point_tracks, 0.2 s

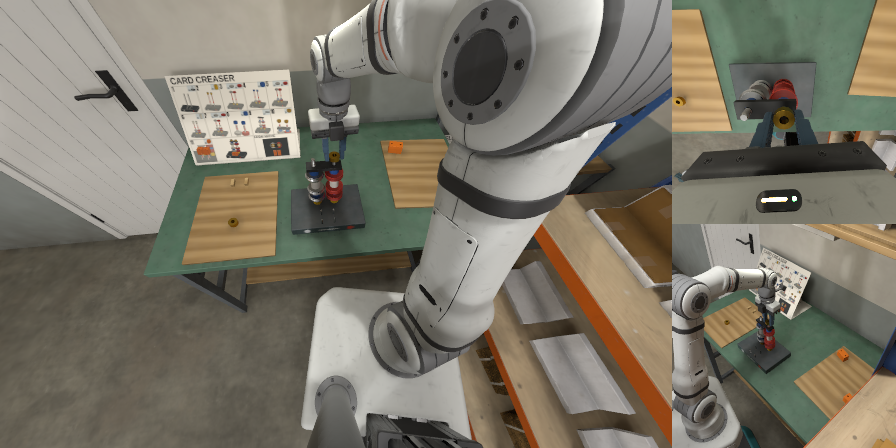R -5 -187 603, 0 53 85, 98 -15 9, 30. Base. Camera 646, 0 -53 -85
0: (332.7, 111.1, 0.501)
1: (324.0, 154.8, 0.601)
2: (342.3, 152.5, 0.605)
base: (0.000, 0.000, 0.000)

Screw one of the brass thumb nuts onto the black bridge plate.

0: (332.7, 112.9, 0.505)
1: (329.6, 155.3, 0.606)
2: (336.8, 154.4, 0.607)
